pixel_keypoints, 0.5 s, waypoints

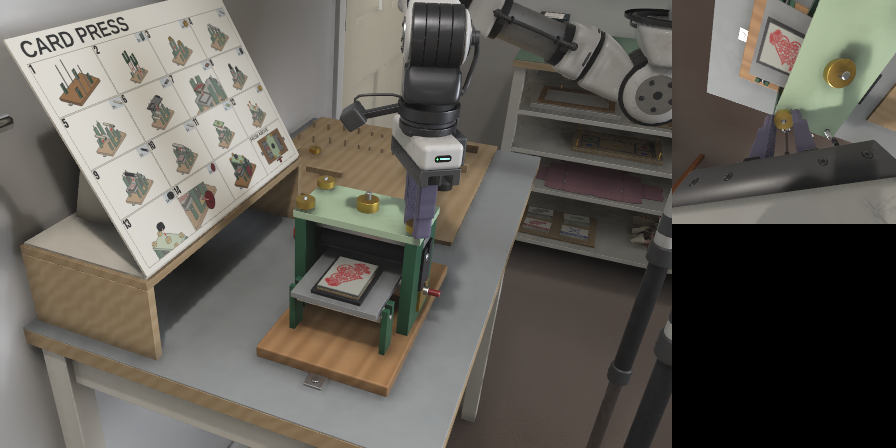R 100 -3 771, -3 88 48, -21 -47 86, 23. Base. Camera 550, 4 -87 -48

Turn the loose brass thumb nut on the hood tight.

R589357501573502510585488492
